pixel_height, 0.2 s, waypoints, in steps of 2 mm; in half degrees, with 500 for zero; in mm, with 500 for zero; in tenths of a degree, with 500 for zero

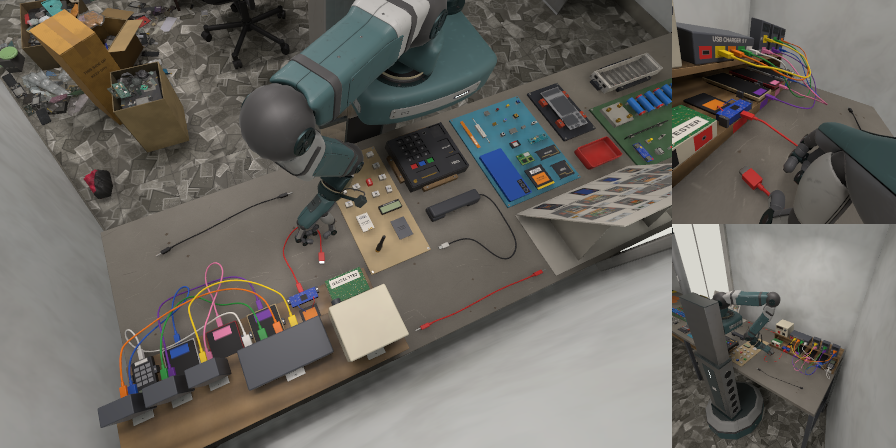R -20 861 299, 16 90 -41, -93 0 -38, 15, tips 18 25 107, 18 67 108, 7 44 75. Base. Camera 1690, 3 93 38, 100 -3 0

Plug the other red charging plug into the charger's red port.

R319252409479506498502t500500500i499502500m500500500 B500500500
